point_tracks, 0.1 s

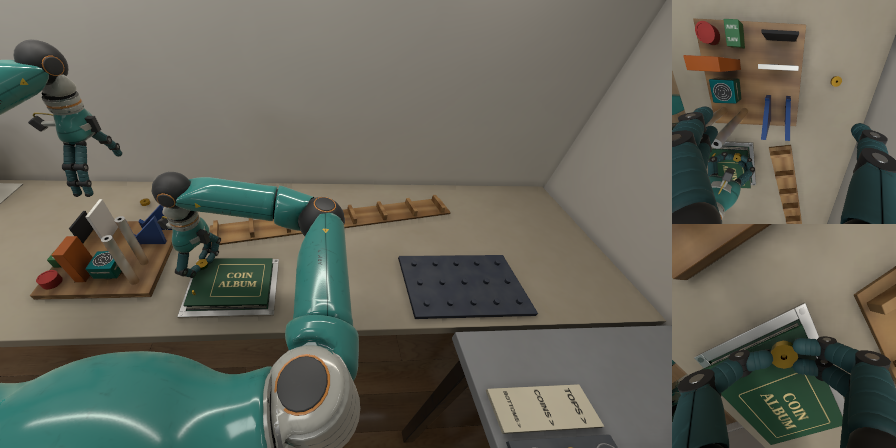R -334 104 758, -5 73 68, 34 -63 70, 19, tips 0 -20 129, 12 17 130, -12 16 130. L -554 -126 717, -6 73 68, -6 -68 73, 126, tips 0 83 140, 12 -82 142, -12 -82 142. Base. Camera 651, 6 -73 -68
0: (188.2, 230.3, 0.676)
1: (196.5, 270.2, 0.745)
2: (206.6, 258.8, 0.772)
3: (0.000, -0.020, 0.129)
4: (0.012, 0.017, 0.130)
5: (-0.012, 0.016, 0.130)
10: (74.0, 121.1, 0.635)
11: (115.1, 153.7, 0.770)
12: (83.9, 188.2, 0.664)
13: (0.000, 0.083, 0.140)
14: (0.012, -0.082, 0.142)
15: (-0.012, -0.082, 0.142)
base: (0.000, 0.000, 0.000)

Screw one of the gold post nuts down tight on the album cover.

0: (188.3, 230.4, 0.677)
1: (196.8, 266.9, 0.753)
2: (206.1, 262.1, 0.766)
3: (0.000, -0.015, 0.127)
4: (0.012, 0.013, 0.128)
5: (-0.012, 0.012, 0.128)
10: (74.0, 121.0, 0.635)
11: (115.1, 153.7, 0.770)
12: (84.0, 188.2, 0.664)
15: (-0.012, -0.081, 0.142)
